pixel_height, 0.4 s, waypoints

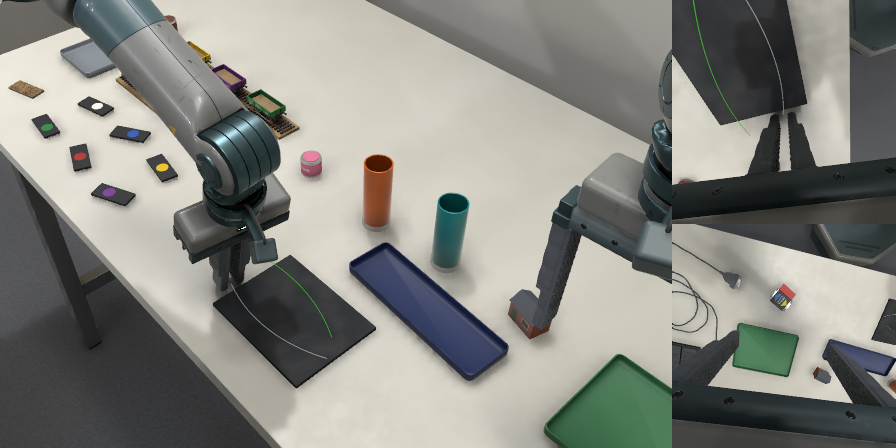R 227 492 356, 0 100 0, -72 0 69, 128. L -146 719 652, -16 96 22, -82 -1 -57, 12. Camera 737, 0 69 72, 100 1 0

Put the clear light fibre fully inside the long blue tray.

R620356245500500500500 L228276016500500500500
